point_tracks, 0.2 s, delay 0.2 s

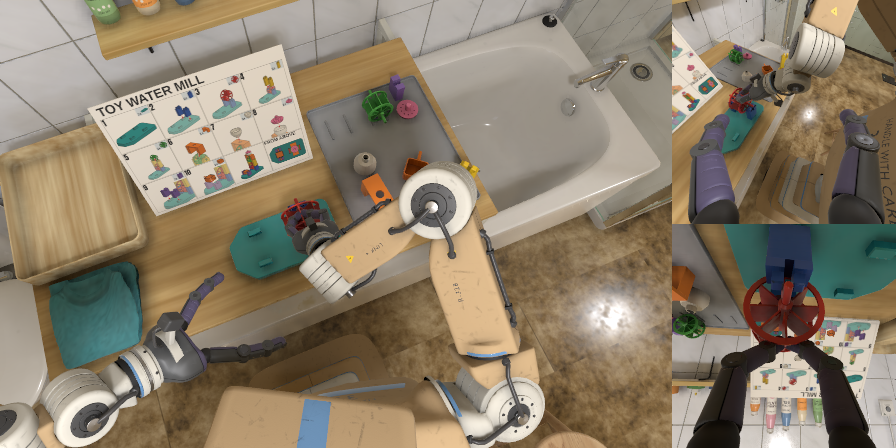R -73 -19 940, -31 -40 87, -90 41 -13, 0, tips 0 -5 145, 0 6 146. L -138 130 658, 67 -34 66, 70 58 -42, 126, tips 0 75 146, 0 -74 147. Base. Camera 1880, 0 -32 -95
0: (316.2, 237.8, 0.836)
1: (305.5, 212.3, 0.942)
2: (297.0, 216.0, 0.939)
3: (0.000, -0.005, 0.145)
4: (0.000, 0.006, 0.146)
10: (170.6, 351.8, 0.579)
11: (275.0, 342.8, 0.628)
12: (215.2, 278.8, 0.689)
13: (0.000, 0.075, 0.146)
14: (0.000, -0.074, 0.147)
base: (0.000, 0.000, 0.000)

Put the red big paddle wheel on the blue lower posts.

0: (316.7, 239.8, 0.847)
1: (306.0, 214.3, 0.952)
2: (297.6, 218.1, 0.950)
3: (0.000, 0.023, 0.124)
4: (0.000, -0.037, 0.111)
10: (170.4, 352.0, 0.579)
11: (274.8, 342.9, 0.628)
12: (214.9, 278.9, 0.689)
